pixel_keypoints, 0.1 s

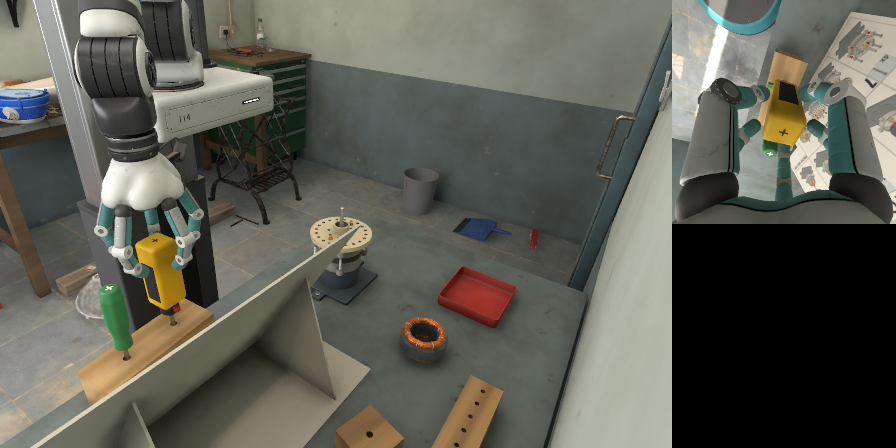R -257 41 615, -2 87 49, 40 46 -79, 63, tips 0 -40 147, 38 -12 147, 23 32 147, -23 32 147, -38 -13 146. Base. Camera 1408, 4 -87 -50

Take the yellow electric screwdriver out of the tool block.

R311468536326554530330600533t500500500i500500500m500500500r500500500l500500500 B500500500
